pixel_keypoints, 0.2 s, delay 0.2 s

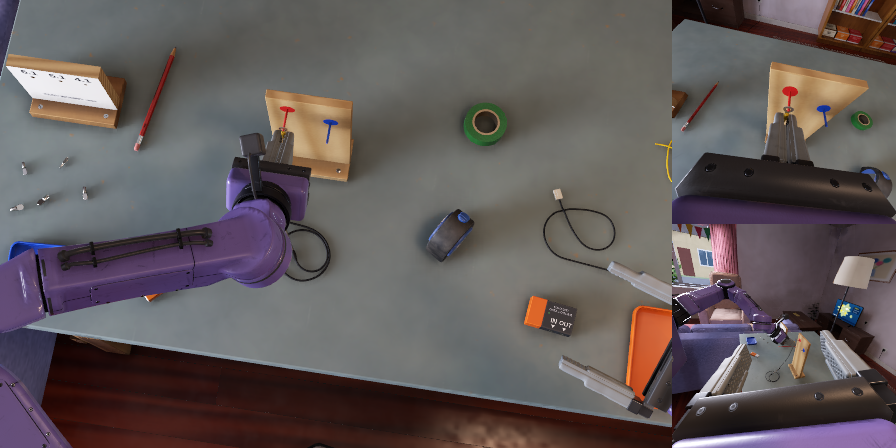R 254 93 927, -87 -45 19, 43 -89 -11, 94. L -69 -102 1229, 13 -62 77, 99 15 -4, 4. Camera 1354, 0 -24 -97

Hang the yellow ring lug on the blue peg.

R866728500 L455496505478412505463409505
